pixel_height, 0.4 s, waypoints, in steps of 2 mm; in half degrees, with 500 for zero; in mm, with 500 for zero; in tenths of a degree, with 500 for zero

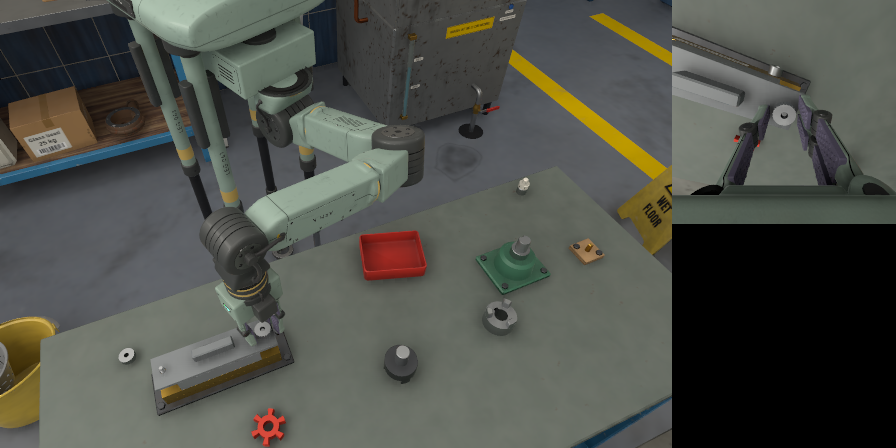R -145 714 368, 0 100 0, 74 0 67, 36. Base. Camera 1670, -2 77 64, 100 2 0

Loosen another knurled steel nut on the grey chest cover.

R261327478500611500500
